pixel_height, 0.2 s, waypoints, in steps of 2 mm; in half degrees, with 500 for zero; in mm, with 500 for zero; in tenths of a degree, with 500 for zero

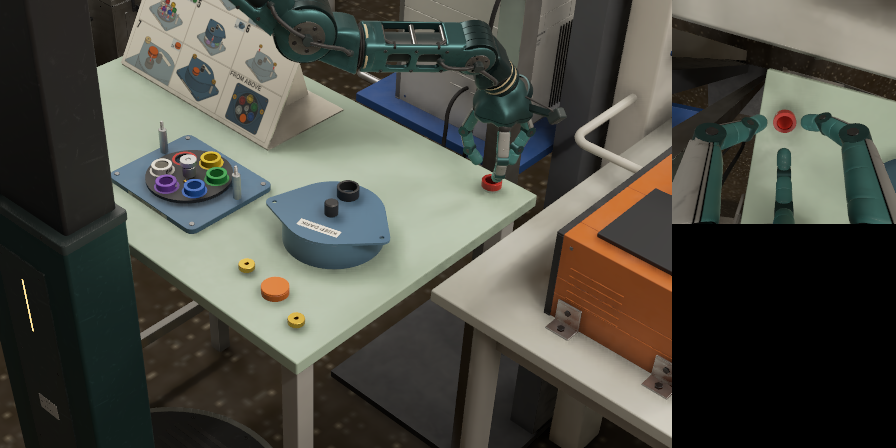R 276 1046 1523, 0 100 0, -87 0 -49, 47, tips 0 -31 152, 28 16 153, -27 16 152. Base. Camera 1979, 1 61 79, 100 -1 0

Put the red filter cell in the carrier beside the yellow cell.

R494162466500500499499t500500500i500500500m500500500 B500500500
